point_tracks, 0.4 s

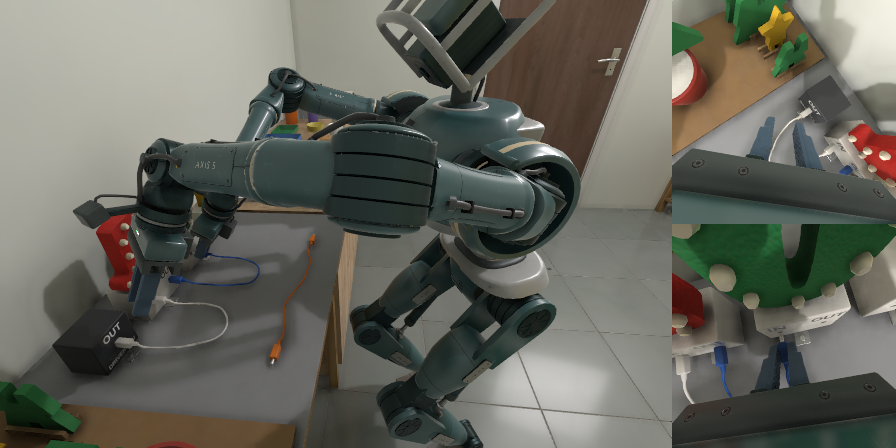R -307 61 758, -47 71 52, 14 -52 84, 12. L -288 112 483, -36 91 21, -60 -39 69, 27. Base. Camera 481, -4 -85 -52
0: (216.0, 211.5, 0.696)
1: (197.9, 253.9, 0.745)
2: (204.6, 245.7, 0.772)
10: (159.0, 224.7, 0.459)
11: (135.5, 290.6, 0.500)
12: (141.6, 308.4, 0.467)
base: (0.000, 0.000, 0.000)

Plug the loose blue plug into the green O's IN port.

0: (206.0, 210.9, 0.699)
1: (190.2, 252.0, 0.752)
2: (194.5, 246.8, 0.769)
10: (159.0, 224.8, 0.459)
11: (135.5, 290.7, 0.500)
12: (141.6, 308.5, 0.467)
